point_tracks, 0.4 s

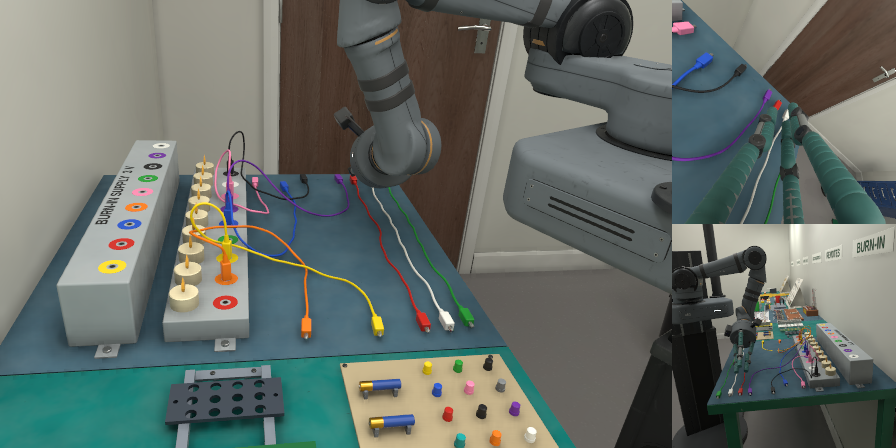R 50 -111 1035, -16 -2 99, 3 -100 -1, 22. Base. Camera 415, 6 -90 -44
0: (375.7, 158.5, 0.916)
1: (360.7, 175.8, 1.035)
2: (361.4, 154.0, 1.035)
base: (0.000, 0.000, 0.000)

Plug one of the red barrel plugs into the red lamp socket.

0: (376.6, 167.8, 0.926)
1: (360.3, 183.2, 1.045)
2: (360.1, 161.6, 1.043)
